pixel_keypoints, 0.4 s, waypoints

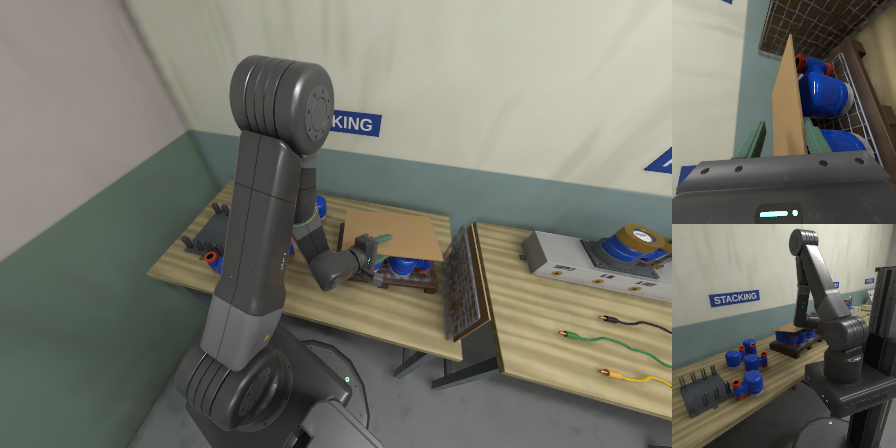R 153 68 683, 76 -21 62, -6 92 39, 52. Base. Head -53 49. Camera 751, 0 -65 -76

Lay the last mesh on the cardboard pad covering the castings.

R522564427551536458548571432 B500500500
